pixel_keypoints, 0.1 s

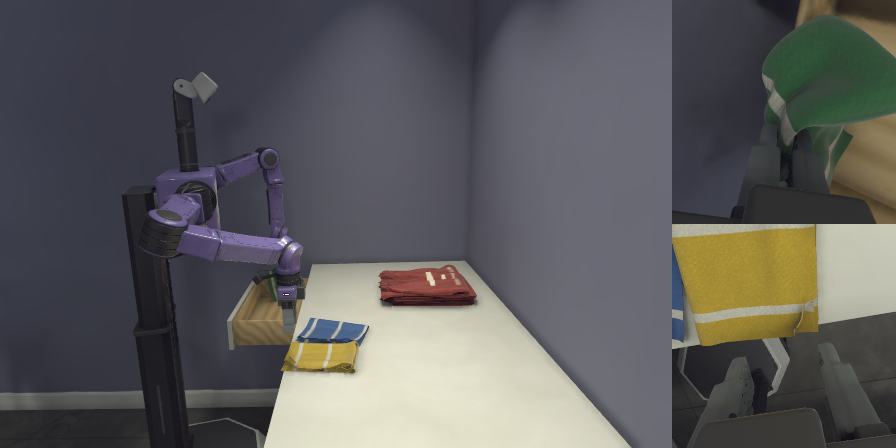R -129 283 1248, 3 98 21, -2 21 -98, 50. L -246 209 2079, 4 80 60, -1 60 -80, 11. Base. Camera 1456, -3 -98 -21

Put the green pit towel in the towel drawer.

R452587500 L444537499447567502447563497 B500500500
